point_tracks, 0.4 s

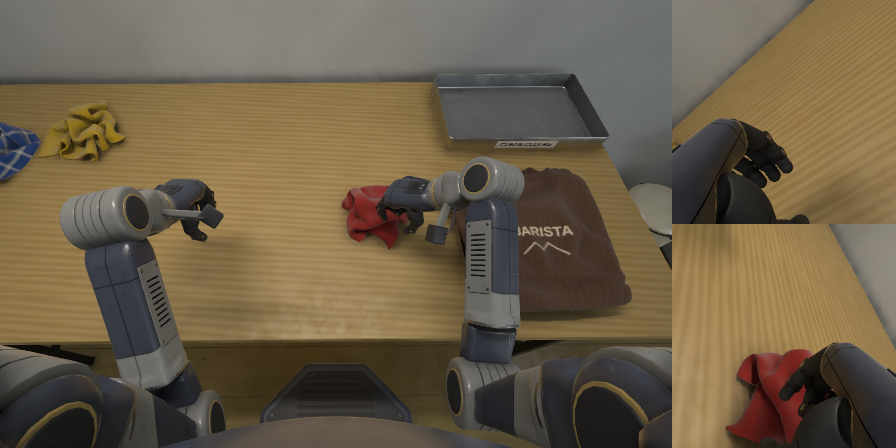R 125 -2 689, 0 50 86, -82 -49 29, 23, tips 15 20 124, 15 73 125, 6 43 74, -10 40 66, -21 39 59. L -245 -3 618, 0 49 87, -2 87 -49, 40, tips 15 -19 124, 21 -74 125, 4 -74 125, -12 -75 121, -27 -77 109. Base. Head 0 60. Camera 1483, 0 -50 -87
0: (405.7, 187.6, 0.585)
1: (404.1, 227.0, 0.683)
2: (386.1, 216.8, 0.695)
3: (0.015, 0.020, 0.124)
4: (0.015, 0.073, 0.125)
5: (0.006, 0.043, 0.074)
6: (-0.010, 0.040, 0.066)
7: (-0.021, 0.039, 0.059)
10: (177.5, 183.1, 0.514)
11: (200.5, 235.6, 0.603)
12: (207.5, 207.8, 0.633)
13: (0.015, -0.019, 0.124)
14: (0.021, -0.074, 0.125)
15: (0.004, -0.074, 0.125)
16: (-0.012, -0.075, 0.121)
17: (-0.027, -0.077, 0.109)
base: (0.000, 0.000, 0.000)
head: (0.000, 1.050)

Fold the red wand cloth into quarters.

0: (405.0, 189.0, 0.592)
1: (405.0, 226.3, 0.691)
2: (384.2, 218.7, 0.701)
3: (0.015, 0.018, 0.124)
4: (0.015, 0.075, 0.125)
6: (-0.011, 0.040, 0.066)
10: (177.5, 183.1, 0.514)
11: (200.5, 235.6, 0.603)
12: (207.5, 207.9, 0.633)
13: (0.015, -0.020, 0.124)
15: (0.004, -0.075, 0.125)
17: (-0.028, -0.077, 0.110)
head: (-0.001, 1.051)
